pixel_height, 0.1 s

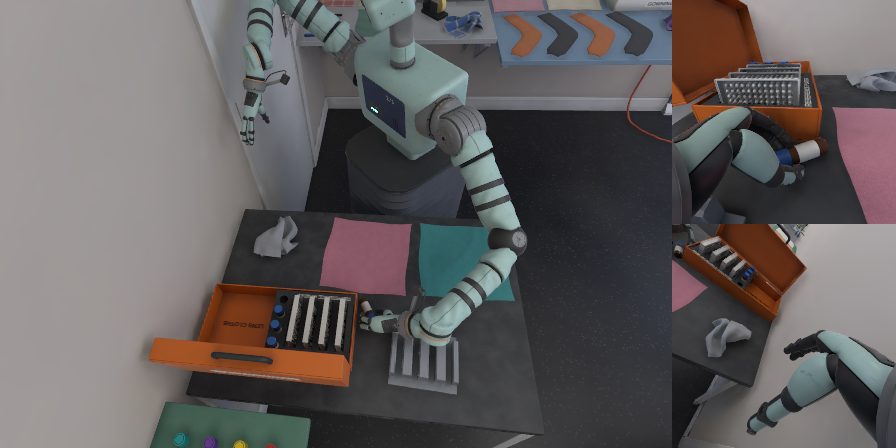R -288 736 893, 0 100 0, -42 0 -91, 81, tips 13 -10 103, 18 89 104, 3 90 105. L 17 989 419, -30 73 62, 93 7 36, 30, tips 12 -18 104, 18 -60 105, 3 -61 105. Base. Camera 1010, -6 80 59, 100 8 0

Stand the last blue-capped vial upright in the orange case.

R258130274500500500500t500500500i500500500 L370313018499500500499t500500500i500500500m500500500 B500500500
